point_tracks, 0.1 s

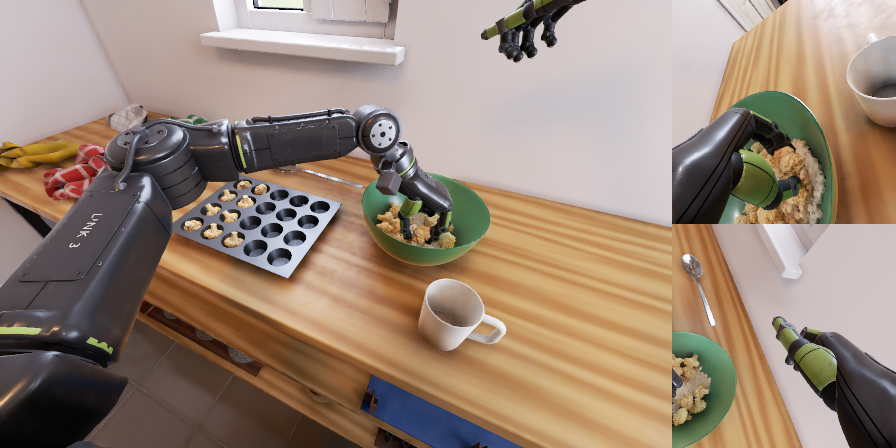R 287 -233 409, 1 74 67, -25 -64 72, 0, tips 64 96 80, 23 81 105, 5 84 111, -13 78 105, -32 69 91. L 159 20 523, 0 74 67, -100 -6 6, 22, tips 15 -26 124, 24 -65 126, 6 -63 124, -10 -43 56, -22 -42 51. Base. Head 15 42. Camera 437, 0 -74 -67
0: (573.7, -45.2, 0.329)
1: (532.6, 68.7, 0.402)
2: (522.5, 65.6, 0.416)
3: (0.064, 0.096, 0.080)
4: (0.023, 0.081, 0.105)
5: (0.005, 0.084, 0.111)
6: (-0.013, 0.078, 0.105)
7: (-0.032, 0.069, 0.091)
10: (433.9, 180.1, 0.442)
11: (407.1, 232.6, 0.524)
12: (429.7, 233.9, 0.521)
13: (0.015, -0.026, 0.124)
14: (0.024, -0.065, 0.126)
15: (0.006, -0.063, 0.124)
16: (-0.010, -0.043, 0.056)
17: (-0.022, -0.042, 0.051)
base: (0.000, 0.000, 0.000)
head: (0.261, 0.734)

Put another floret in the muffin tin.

0: (573.5, -45.3, 0.329)
1: (532.6, 68.7, 0.402)
2: (522.4, 65.5, 0.416)
3: (0.064, 0.095, 0.079)
6: (-0.013, 0.079, 0.105)
10: (434.0, 180.2, 0.442)
11: (411.1, 232.9, 0.523)
12: (425.9, 233.8, 0.522)
13: (0.016, -0.037, 0.122)
14: (0.023, -0.058, 0.124)
15: (0.006, -0.059, 0.123)
16: (-0.011, -0.043, 0.056)
head: (0.259, 0.734)
